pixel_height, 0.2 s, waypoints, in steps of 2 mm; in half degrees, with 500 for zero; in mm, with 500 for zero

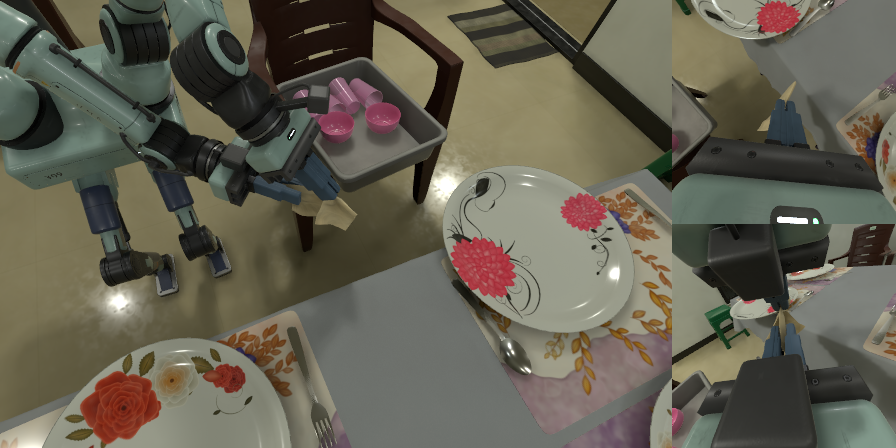R -53 480 333, 94 9 -33, -33 4 -94, 9. L -4 447 314, 58 79 -20, -38 5 -92, 2. Camera 1333, 2 87 50, 100 -2 0

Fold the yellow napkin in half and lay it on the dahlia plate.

R299199416501499516501 L326188443501500500498
